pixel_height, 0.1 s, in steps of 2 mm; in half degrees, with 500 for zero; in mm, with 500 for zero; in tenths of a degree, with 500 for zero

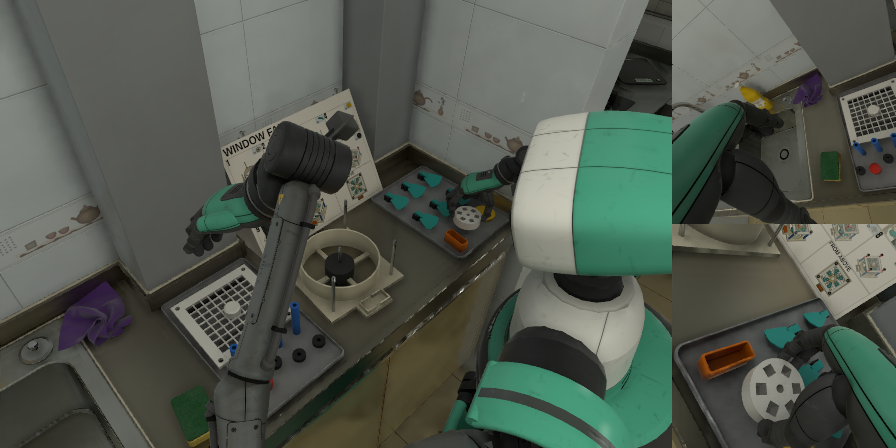R 346 879 972, 0 100 0, -96 0 29, 62, tips 15 10 124, 24 87 125, 6 86 125, -9 41 57, -21 41 52. L -108 472 446, 0 100 0, 87 0 -49, 96, tips 15 12 123, 21 -106 124, 4 -106 125, -13 -107 122, -28 -104 102. Base. Camera 1719, 0 69 73, 100 -1 0

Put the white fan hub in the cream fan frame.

R456211430500500500485t501514499i499492500m500492499r499501499l500501498 L248252623 B500500500
